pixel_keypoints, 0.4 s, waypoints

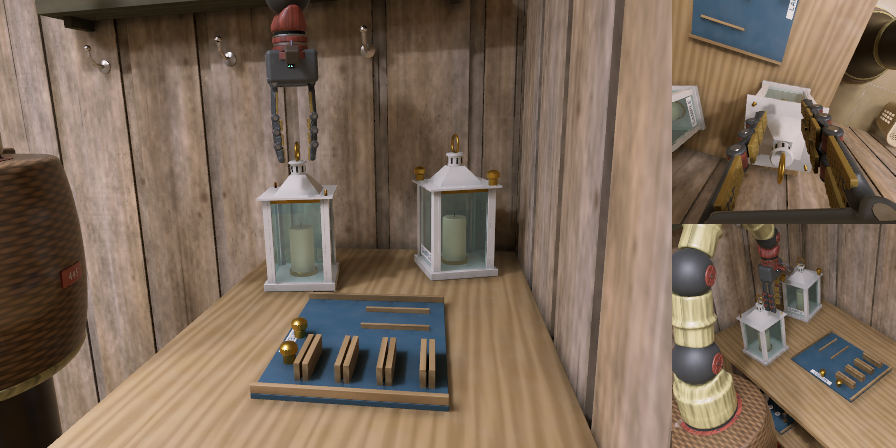R -75 -139 985, 4 97 22, -99 7 -14, 44. Base. Camera 365, -4 -97 -22

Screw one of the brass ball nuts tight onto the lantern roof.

R456380406476481419443488399 B500500500
